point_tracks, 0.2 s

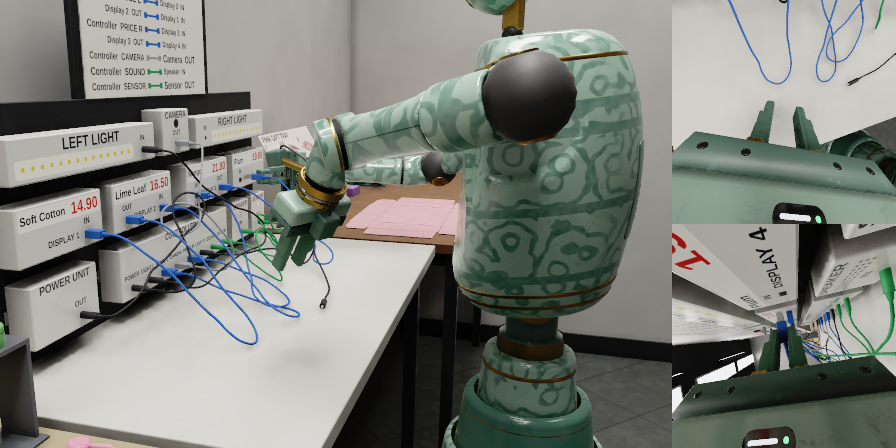R -175 -113 1562, -72 15 -68, 0 98 22, 12. L -70 53 990, -36 76 54, 71 -15 69, 28. Base. Camera 425, 0 -98 -22
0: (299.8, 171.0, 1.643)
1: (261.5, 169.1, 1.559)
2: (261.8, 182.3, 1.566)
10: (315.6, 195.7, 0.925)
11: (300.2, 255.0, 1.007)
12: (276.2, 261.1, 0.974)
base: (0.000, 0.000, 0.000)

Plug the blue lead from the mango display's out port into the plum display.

0: (299.6, 171.2, 1.644)
1: (261.3, 171.7, 1.560)
2: (261.5, 180.2, 1.564)
10: (315.5, 195.8, 0.925)
11: (300.1, 255.1, 1.007)
12: (276.1, 261.2, 0.974)
